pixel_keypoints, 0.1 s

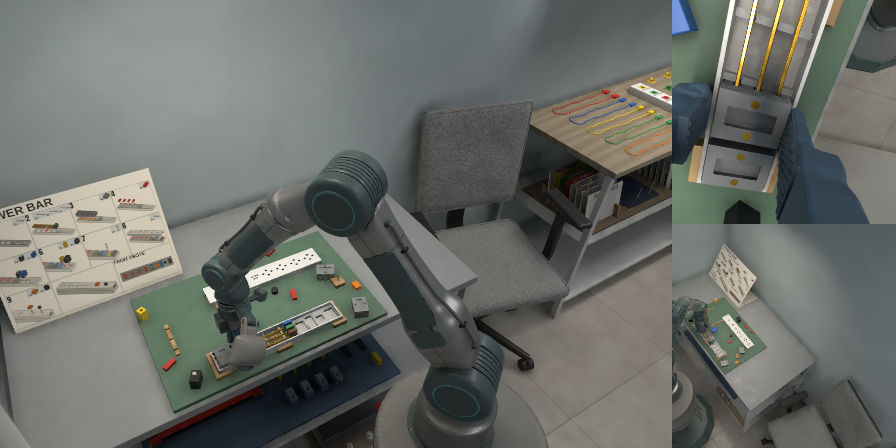R -208 297 1225, 6 83 56, 51 45 -73, 52. Base. Camera 1862, 1 -77 -64

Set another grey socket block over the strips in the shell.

R400626494402668497416702490 B500500500
